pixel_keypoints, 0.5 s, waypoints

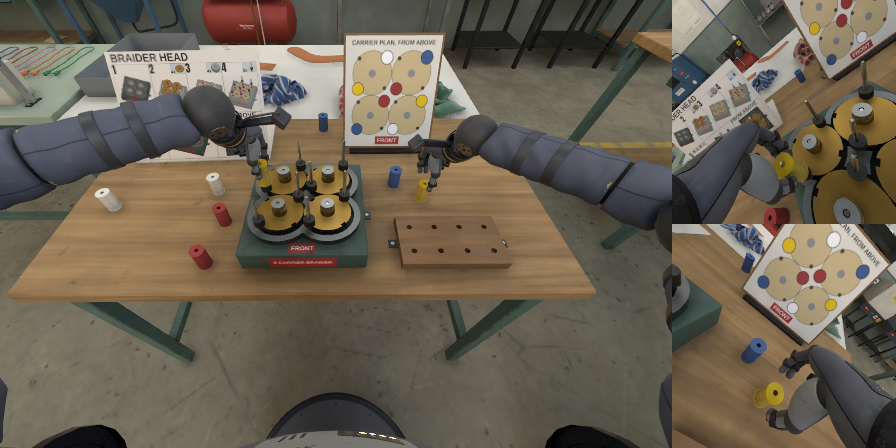R 238 -122 725, 0 62 78, -4 -78 62, 54, tips 15 12 124, 23 81 125, 7 81 125, -10 40 66, -21 39 60. L -173 -129 629, 3 61 79, 5 79 -61, 25, tips 14 -25 124, 24 -65 126, 6 -64 125, -10 -43 56, -22 -42 51. Base. Head 0 52. Camera 570, 0 -62 -78

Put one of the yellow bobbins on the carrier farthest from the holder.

R602372502593444505586419498t500504500i500496500m500496500r500500500l500499499 L410346508423423514425410501t503480494i498512496m500507497r500500500l501500500 B500500500
